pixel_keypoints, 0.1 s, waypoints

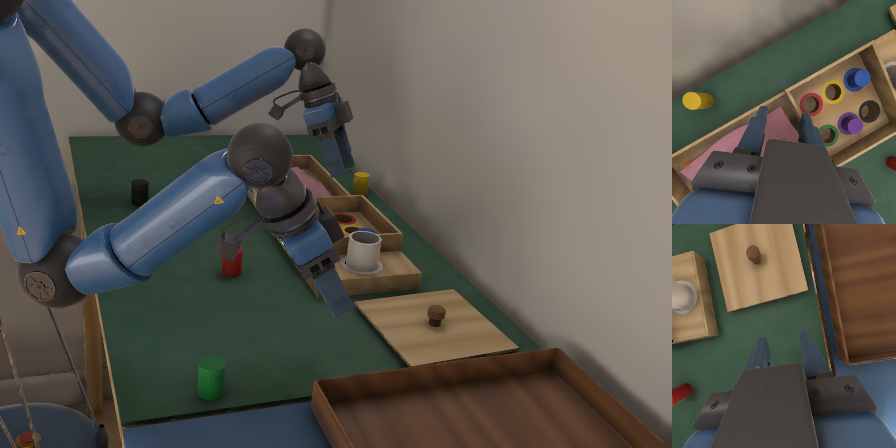R -3 92 987, 38 77 52, 34 41 -85, 45. L 11 -110 1424, 30 92 25, -31 34 -89, 46. Base. Camera 563, 11 -91 -39

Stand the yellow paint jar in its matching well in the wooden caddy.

R459499500487587500505622500 L492315523511409531513393531 B500500500
